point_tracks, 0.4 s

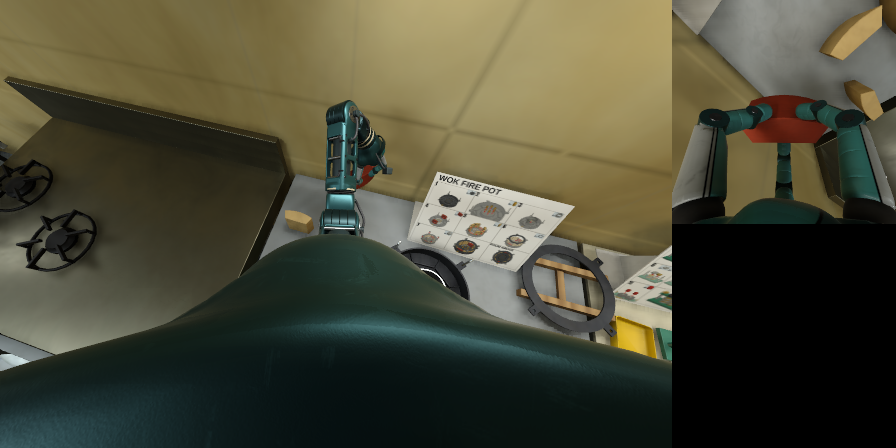R 89 -163 778, 1 40 92, -100 5 -2, 41, tips 0 -25 150, 22 12 150, -32 18 152. Base. Camera 911, 0 -41 -91
0: (366.6, 147.8, 0.668)
1: (371.7, 172.6, 0.778)
2: (353.0, 173.5, 0.777)
3: (0.000, -0.025, 0.150)
4: (0.022, 0.012, 0.150)
5: (-0.032, 0.018, 0.152)
base: (0.000, 0.000, 0.000)

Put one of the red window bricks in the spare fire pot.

0: (379.5, 172.3, 0.649)
1: (380.7, 192.8, 0.761)
2: (366.3, 191.8, 0.763)
3: (-0.002, -0.013, 0.144)
4: (-0.006, 0.012, 0.138)
5: (0.009, -0.005, 0.124)
